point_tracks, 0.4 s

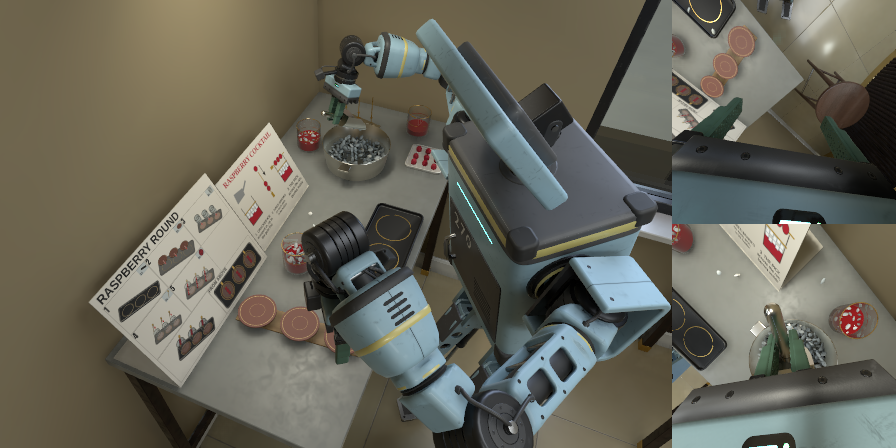R -7 -319 1514, -25 79 56, -61 -58 54, 15. L -3 167 830, -1 67 74, 21 72 -66, 110. Base. Camera 1970, 1 -68 -74
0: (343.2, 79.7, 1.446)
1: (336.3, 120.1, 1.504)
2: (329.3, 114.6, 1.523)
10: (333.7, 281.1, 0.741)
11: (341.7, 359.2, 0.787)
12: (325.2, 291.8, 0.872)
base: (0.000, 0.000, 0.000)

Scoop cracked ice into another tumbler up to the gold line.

0: (348.5, 76.8, 1.444)
1: (338.3, 116.4, 1.501)
2: (334.2, 113.3, 1.512)
10: (334.0, 280.3, 0.740)
11: (341.8, 358.6, 0.786)
12: (325.3, 291.2, 0.872)
